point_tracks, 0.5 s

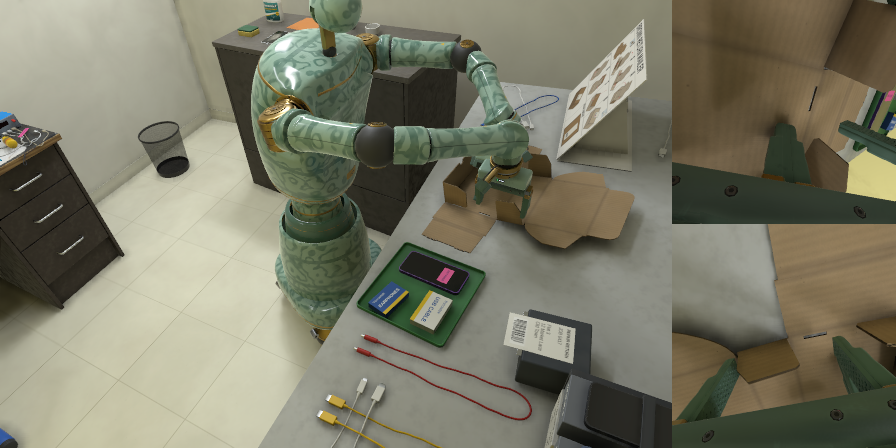R 411 -46 1130, 19 66 73, -80 -32 50, 101. L 385 -73 1223, -25 96 15, -54 -1 -84, 0. Base. Camera 814, -11 -74 -66
0: (504.2, 168.7, 1.043)
1: (524.5, 212.2, 1.100)
2: (476.7, 197.5, 1.160)
10: (491.1, 152.3, 1.205)
11: (476.7, 195.7, 1.215)
12: (478.8, 196.1, 1.232)
base: (0.000, 0.000, 0.000)

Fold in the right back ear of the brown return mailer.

0: (499.3, 162.4, 1.042)
1: (518.3, 206.4, 1.102)
2: (471.4, 191.1, 1.159)
10: (491.0, 154.9, 1.211)
11: (476.4, 198.2, 1.220)
12: (479.0, 198.5, 1.241)
